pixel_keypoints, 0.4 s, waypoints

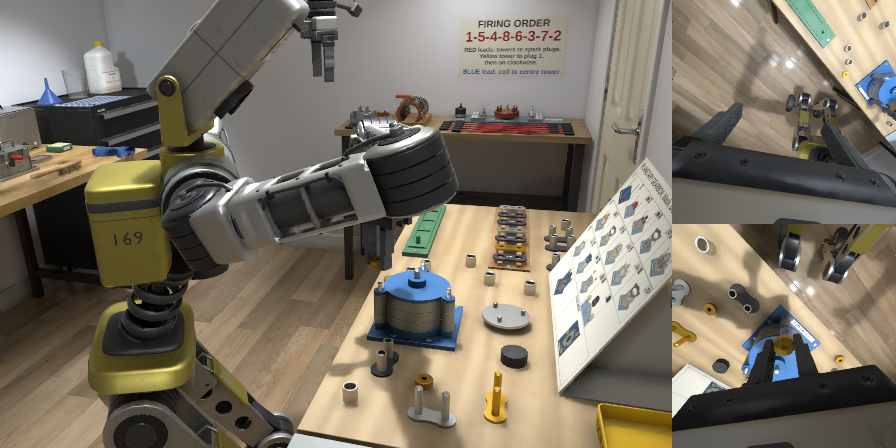R 71 60 989, 3 94 35, -64 -25 72, 26. L -29 -337 1307, 3 94 35, 24 33 -91, 110. Base. Camera 1366, -3 -94 -35

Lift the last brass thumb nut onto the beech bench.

R536459491536563498536556484 L484190500 B499500500
